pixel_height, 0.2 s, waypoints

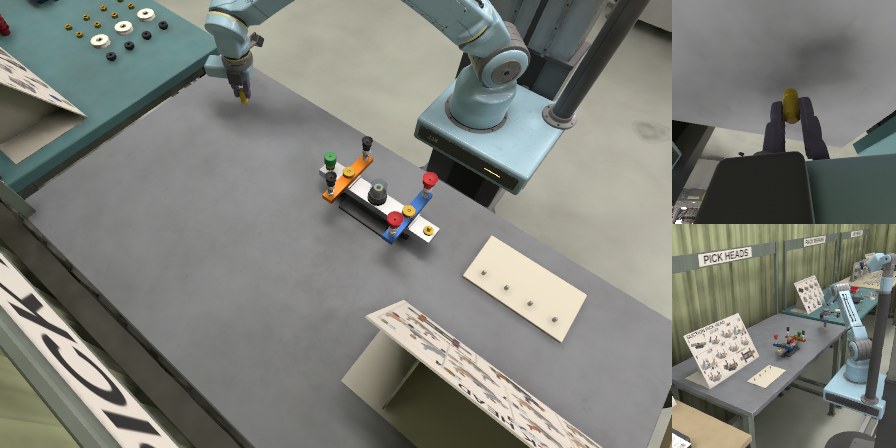R -218 729 801, 0 100 1, -99 0 16, 15. Base. Camera 775, 1 86 50, 100 -1 0

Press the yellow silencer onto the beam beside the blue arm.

R255094066500500500485 B500500500
